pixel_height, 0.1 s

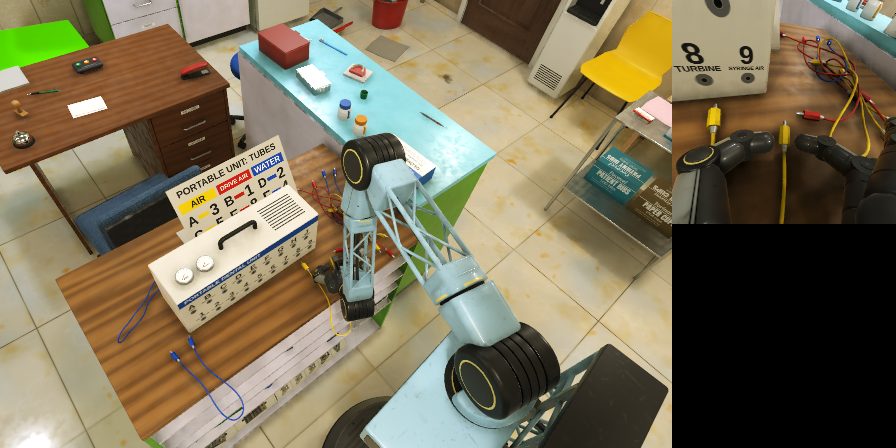R 109 1291 776, -22 54 81, 92 -16 35, 23, tips 0 -24 157, 30 125 156, 0 23 160, -30 123 159. Base. Camera 1303, 8 80 59, 100 -9 0

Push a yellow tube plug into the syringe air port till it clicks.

R332263008500500499495t500503501m500496500r500503497 B500500500
